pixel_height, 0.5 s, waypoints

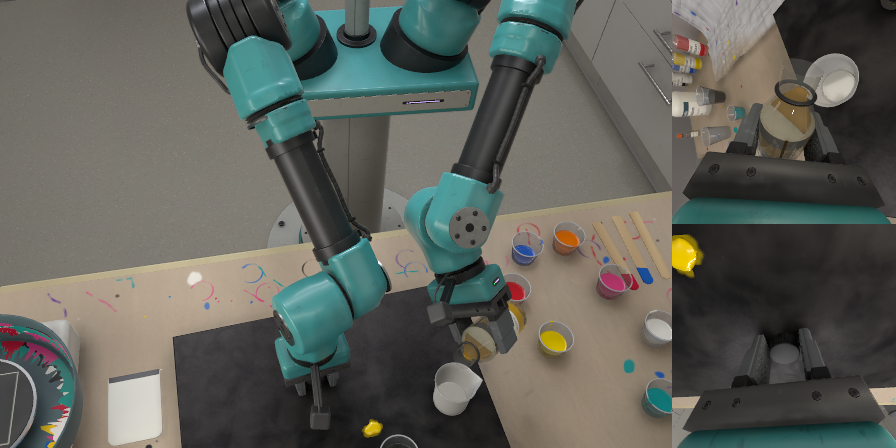R -36 905 397, 0 100 -1, -95 0 -31, 37. L 209 818 412, 38 68 -62, -70 65 28, 50. Camera 957, 0 80 60, 100 0 0

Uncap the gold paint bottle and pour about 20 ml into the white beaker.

R314375050500500500515 L486339139500500500494
